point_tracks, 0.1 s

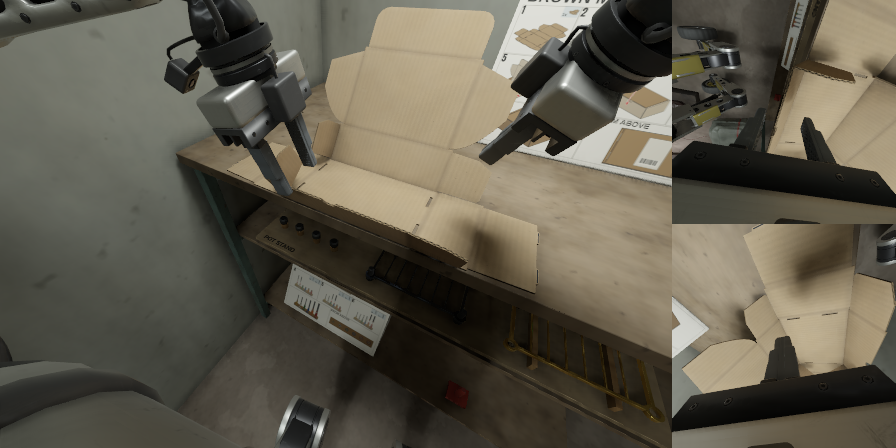R 199 -91 314, -16 32 93, -59 73 -35, 0. L -54 -70 330, 26 65 71, 48 -73 49, 50. Base. Head 20 45. Camera 279, 0 -71 -70
0: (602.8, 63.6, 0.202)
1: (495.3, 146.1, 0.318)
2: (489.5, 156.0, 0.311)
10: (248.0, 72.5, 0.245)
11: (308.2, 154.6, 0.348)
12: (278.8, 187.6, 0.313)
base: (0.000, 0.000, 0.000)
head: (0.345, 0.782)

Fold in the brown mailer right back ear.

0: (602.5, 63.7, 0.202)
1: (495.1, 146.1, 0.318)
2: (489.4, 156.0, 0.311)
10: (262.3, 107.3, 0.268)
11: (314.8, 174.6, 0.371)
12: (288.1, 207.3, 0.337)
head: (0.344, 0.780)
